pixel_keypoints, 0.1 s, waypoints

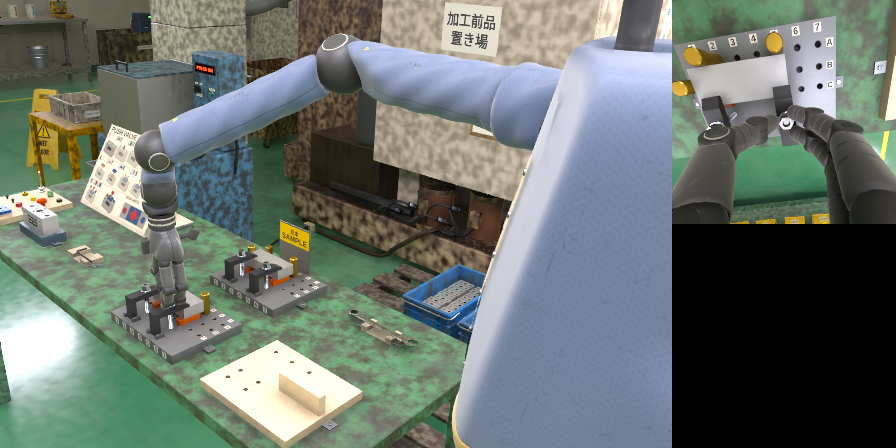R -388 168 1489, -2 92 39, 56 33 -76, 11, tips 0 -18 176, 15 13 178, -15 18 178. Base. Camera 825, 4 -92 -38

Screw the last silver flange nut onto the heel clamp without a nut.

R328537499327606493336609505t500500500i500494498m500500500 B500500500
